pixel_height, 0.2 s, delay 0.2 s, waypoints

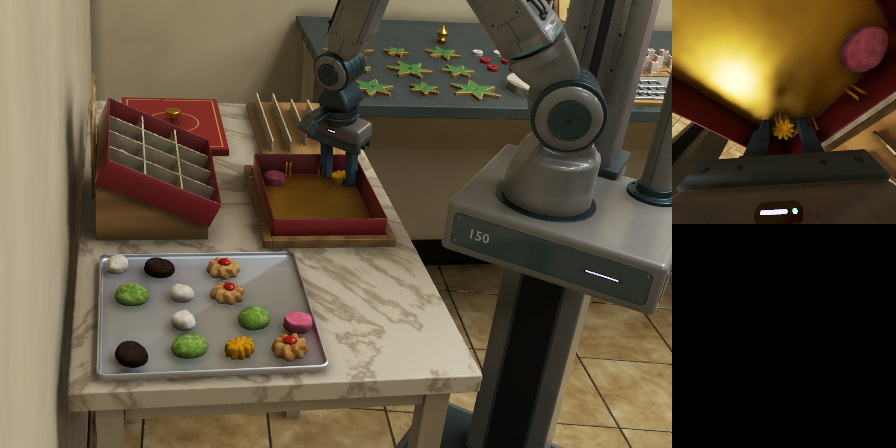R 80 750 1596, 10 98 15, -83 0 55, 39. Base. Camera 755, 5 47 88, 100 -10 0

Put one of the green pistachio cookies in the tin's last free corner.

R339170015498500500500 B500500500
